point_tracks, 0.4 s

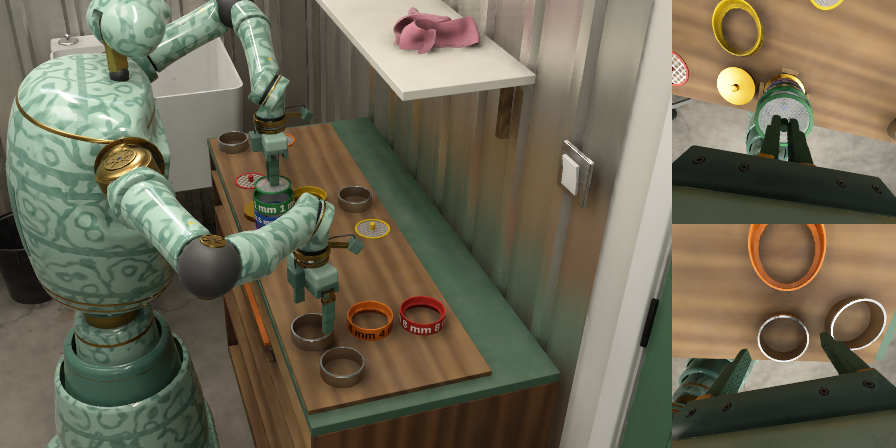R -43 165 1576, 1 84 54, 53 45 -72, 97. L -138 -101 1811, 0 84 55, 30 52 -80, 11. Base. Camera 1076, 0 -84 -55
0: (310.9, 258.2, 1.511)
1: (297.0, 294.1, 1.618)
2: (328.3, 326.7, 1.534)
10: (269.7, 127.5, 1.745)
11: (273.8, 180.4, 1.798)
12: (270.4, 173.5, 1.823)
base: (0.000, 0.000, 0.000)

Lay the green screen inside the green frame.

0: (310.5, 260.2, 1.513)
1: (296.7, 295.9, 1.620)
2: (327.9, 328.5, 1.536)
10: (269.5, 129.6, 1.749)
11: (273.3, 181.2, 1.806)
12: (271.2, 176.8, 1.822)
